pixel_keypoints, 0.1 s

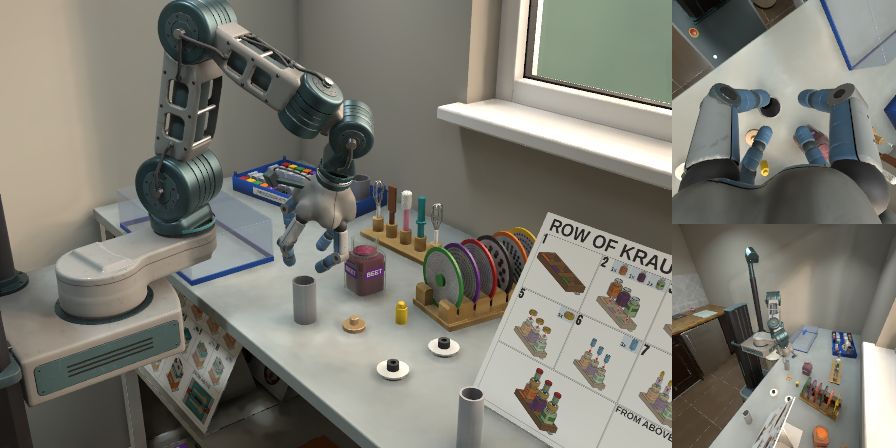R -50 45 1346, -28 73 62, 68 -30 66, 57, tips 0 -38 158, 38 0 158, 0 38 157, -38 0 157. Base. Camera 701, -1 -92 -39

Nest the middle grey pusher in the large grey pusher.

R489466495452554494487532496t500500500i500500500m500500500r500500500 B500500500
